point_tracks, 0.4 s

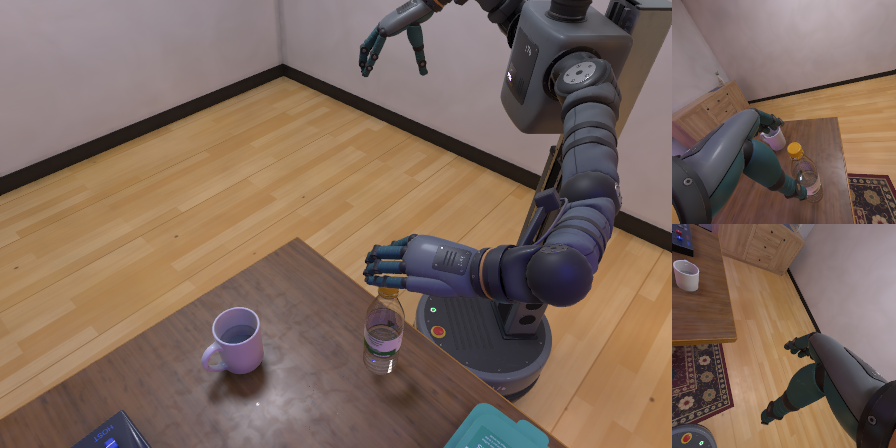R 119 -313 967, -1 74 67, -100 1 -2, 96, tips 15 -12 123, 21 106 124, 4 106 125, -13 107 122, -28 104 102. L 111 71 678, -15 38 91, 91 42 -2, 96, tips 15 12 123, 21 -104 125, 4 -106 125, -13 -107 122, -28 -103 103. Camera 769, 0 -74 -67
0: (399.4, 6.9, 0.887)
1: (422.0, 68.7, 0.968)
2: (365.0, 68.9, 0.965)
3: (0.015, -0.012, 0.123)
4: (0.021, 0.106, 0.124)
5: (0.004, 0.106, 0.125)
6: (-0.013, 0.107, 0.122)
7: (-0.028, 0.104, 0.102)
10: (443.7, 244.2, 0.569)
11: (450.3, 289.8, 0.677)
12: (376.0, 255.5, 0.679)
13: (0.015, 0.012, 0.123)
14: (0.021, -0.104, 0.125)
15: (0.004, -0.106, 0.125)
16: (-0.013, -0.107, 0.122)
17: (-0.028, -0.103, 0.103)

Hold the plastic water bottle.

0: (399.2, 6.9, 0.887)
1: (421.9, 68.7, 0.968)
2: (364.9, 69.0, 0.966)
10: (466.9, 272.5, 0.562)
11: (458.3, 292.1, 0.687)
12: (384.8, 270.0, 0.664)
14: (0.021, -0.106, 0.124)
16: (-0.012, -0.107, 0.121)
17: (-0.028, -0.104, 0.102)
